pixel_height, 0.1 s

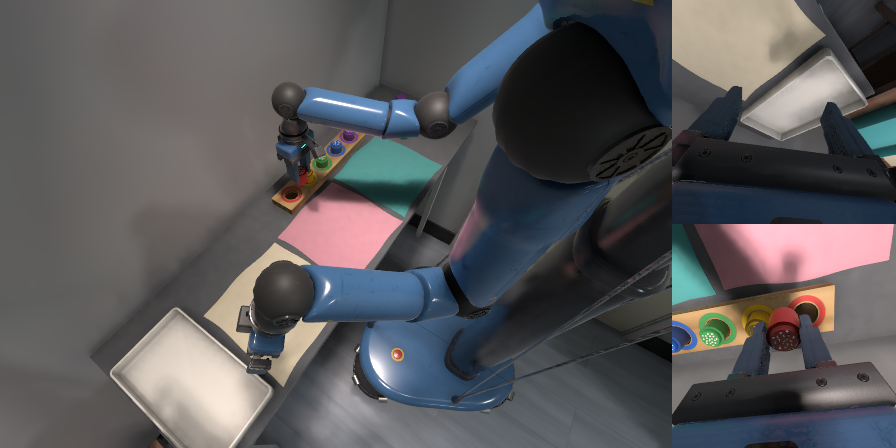R -104 649 613, 1 100 0, -58 0 -82, 37. L -140 590 155, -33 95 0, -2 0 -100, 94. Base. Camera 748, -1 83 56, 100 1 0

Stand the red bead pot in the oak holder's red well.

R290176093500500501494 L259337158 B500500500
